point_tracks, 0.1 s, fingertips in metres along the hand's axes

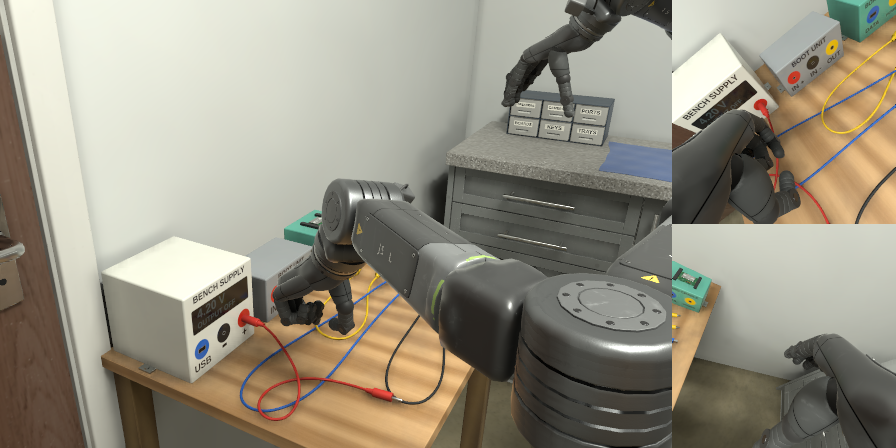R 349 -206 1001, -1 92 39, -66 -30 69, 96, tips 15 -12 123, 21 106 124, 4 106 125, -13 107 122, -28 104 102. L -14 140 764, 16 89 42, 78 15 -60, 7, tips 18 -31 106, 18 -63 108, 7 -43 75, -10 -40 66, -22 -39 59. Base. Camera 501, 1 -92 -39
0: (547.1, 31.0, 0.954)
1: (567.9, 109.3, 0.960)
2: (507.6, 98.8, 1.041)
3 thumb: (0.015, -0.012, 0.123)
4 index: (0.021, 0.106, 0.124)
5 middle: (0.004, 0.106, 0.125)
6 ring: (-0.013, 0.107, 0.122)
7 little: (-0.028, 0.104, 0.102)
10: (308.3, 249.3, 0.713)
11: (332.2, 331.3, 0.756)
12: (316.3, 325.9, 0.772)
13 thumb: (0.018, -0.031, 0.106)
14 index: (0.018, -0.063, 0.108)
15 middle: (0.007, -0.043, 0.075)
16 ring: (-0.010, -0.040, 0.066)
17 little: (-0.022, -0.039, 0.059)
base: (0.000, 0.000, 0.000)

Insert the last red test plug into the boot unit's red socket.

0: (547.0, 31.1, 0.954)
1: (567.8, 109.4, 0.960)
2: (507.5, 98.9, 1.041)
10: (320.7, 255.0, 0.707)
11: (340.0, 339.9, 0.746)
12: (328.9, 330.8, 0.767)
13 thumb: (0.017, -0.030, 0.106)
17 little: (-0.022, -0.039, 0.060)
